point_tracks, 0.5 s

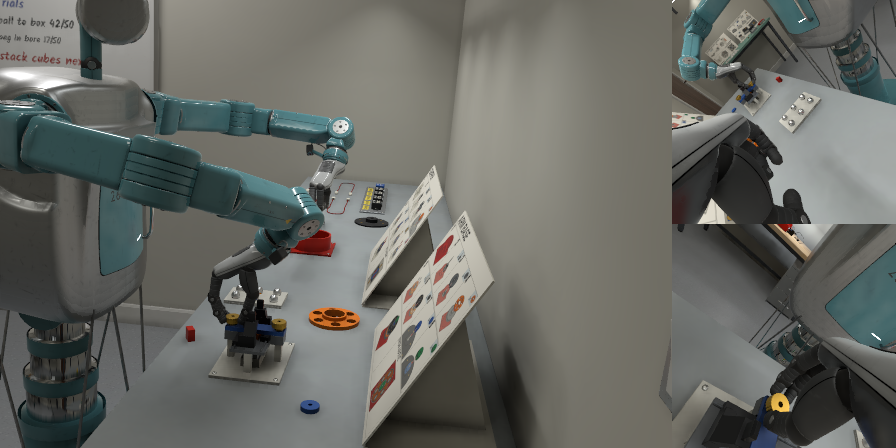R -179 161 1165, -7 97 24, -95 -13 27, 16, tips 14 31 124, 23 62 125, 5 63 125. L -43 -22 1665, -7 97 24, 29 -21 93, 20, tips 17 -22 106, 17 -72 107, 6 -43 74. Base. Camera 533, 7 -97 -24
0: (234.5, 249.1, 1.136)
1: (241.9, 317.0, 1.160)
2: (222.8, 313.4, 1.170)
3: (0.014, 0.031, 0.124)
4: (0.023, 0.062, 0.125)
5: (0.005, 0.063, 0.125)
10: (320.9, 166.4, 1.636)
11: (320.1, 212.4, 1.684)
12: (315.1, 215.6, 1.646)
13: (0.017, -0.022, 0.106)
14: (0.017, -0.072, 0.107)
15: (0.006, -0.043, 0.074)
base: (0.000, 0.000, 0.000)

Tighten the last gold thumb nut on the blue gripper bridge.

0: (234.6, 249.5, 1.135)
1: (235.1, 317.6, 1.156)
2: (229.5, 313.5, 1.172)
3: (0.019, 0.062, 0.111)
4: (0.022, 0.048, 0.120)
5: (0.005, 0.047, 0.117)
10: (320.9, 166.2, 1.635)
11: (320.1, 212.2, 1.683)
12: (315.1, 215.4, 1.646)
14: (0.016, -0.072, 0.107)
